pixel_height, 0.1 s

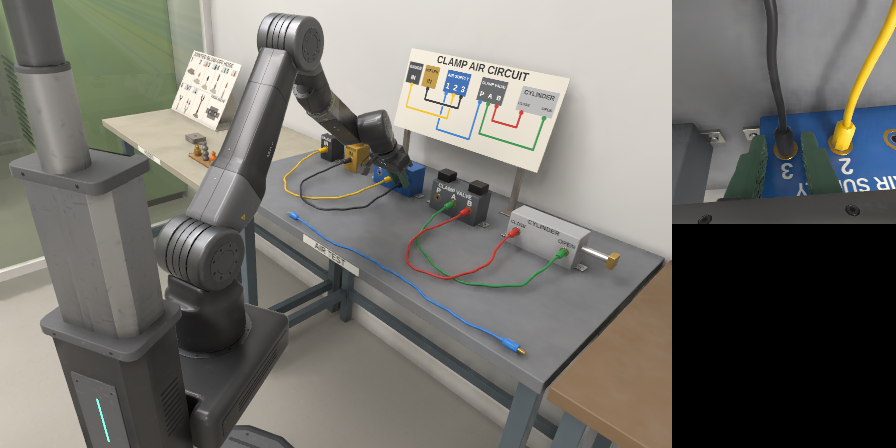R 209 551 1274, 42 82 38, -67 0 74, 29. Base. Camera 603, 2 48 88, 100 -4 0

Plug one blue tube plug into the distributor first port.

R396176070500498500500 B500500500
